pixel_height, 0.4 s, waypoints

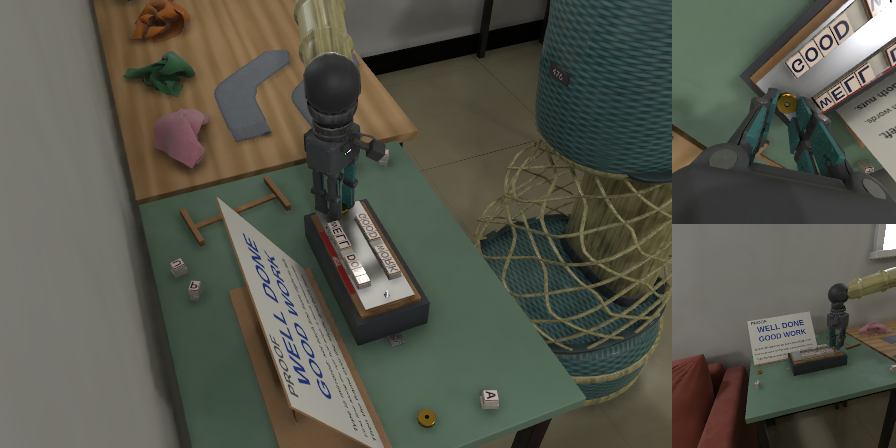R -18 735 804, -1 100 -1, -58 -1 -81, 25. Camera 822, -2 70 71, 100 2 0

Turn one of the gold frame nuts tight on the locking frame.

R338197086499594499494
